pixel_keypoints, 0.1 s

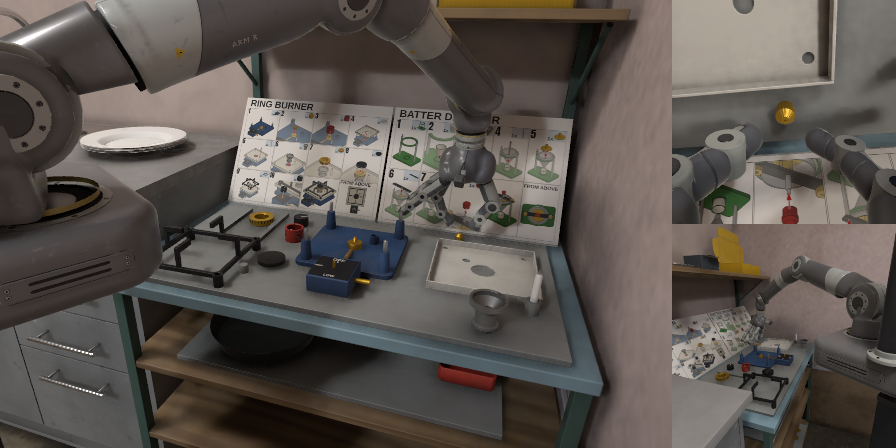R 279 -12 1015, 6 85 53, -89 -19 41, 34, tips 0 -29 176, 30 125 157, 0 28 178, -30 125 157. Base. Camera 1231, 2 -92 -39

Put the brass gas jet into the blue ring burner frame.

R627431508t500500500i500500500m500500500r500500500 B500500500
